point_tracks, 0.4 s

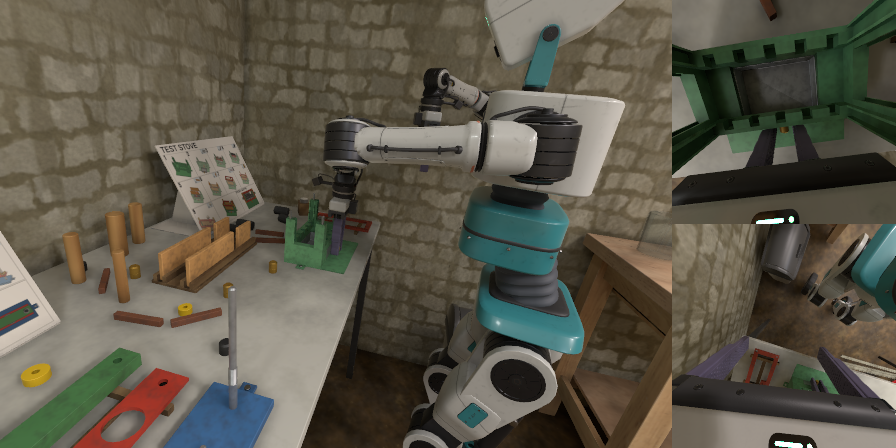R 277 -197 1078, -10 93 34, -6 34 -94, 128. L 1 74 995, -11 93 35, 24 -31 92, 28. Base. Camera 430, 10 -93 -34
0: (426.3, 125.5, 1.036)
1: (415.2, 159.7, 1.147)
2: (423.4, 167.2, 1.008)
10: (340.1, 210.2, 0.954)
11: (337.2, 244.5, 1.017)
12: (333.5, 250.5, 0.973)
base: (0.000, 0.000, 0.000)

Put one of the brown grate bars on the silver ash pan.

0: (426.3, 125.5, 1.036)
1: (415.2, 159.7, 1.147)
2: (423.5, 167.3, 1.008)
10: (341.1, 201.4, 0.944)
11: (338.1, 236.5, 1.008)
12: (334.4, 242.2, 0.964)
